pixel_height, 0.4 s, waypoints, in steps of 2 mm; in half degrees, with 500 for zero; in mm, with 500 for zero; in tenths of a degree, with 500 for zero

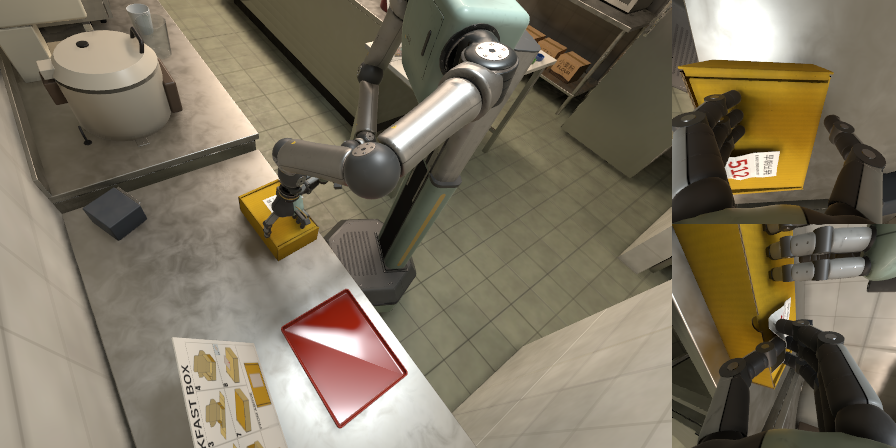R -6 873 735, -74 34 -57, -28 -94 -20, 0, tips 0 -7 144, 23 0 144, 0 6 147, -23 2 145. L -36 882 595, -7 100 -6, -80 -9 -59, 96, tips 0 58 145, 23 -56 147, 0 -56 147, -23 -56 147. Base. Camera 1780, 12 81 57, 99 -15 0

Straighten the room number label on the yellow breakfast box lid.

R294189458t500507497i500500500m500492497r500499499 L283226448499500501501t500499500i500500500m500499500r500498500 B500500500
